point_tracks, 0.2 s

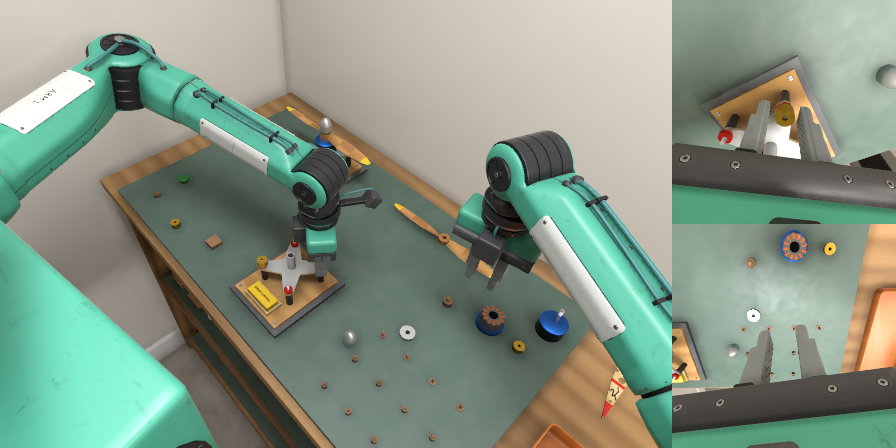R 215 75 682, -2 67 74, 78 47 -41, 25. L -29 70 856, -2 67 74, 9 74 -67, 29. Base. Camera 769, 1 -67 -74
0: (505.1, 218.3, 0.593)
1: (468.1, 266.3, 0.691)
2: (495.8, 282.0, 0.673)
10: (318.7, 216.7, 0.766)
11: (320.2, 271.6, 0.839)
12: (318.5, 250.6, 0.872)
base: (0.000, 0.000, 0.000)

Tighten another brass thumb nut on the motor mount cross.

0: (504.9, 218.2, 0.593)
1: (468.0, 266.2, 0.691)
2: (495.7, 281.9, 0.673)
10: (318.9, 216.4, 0.766)
11: (326.6, 269.8, 0.842)
12: (312.5, 252.0, 0.869)
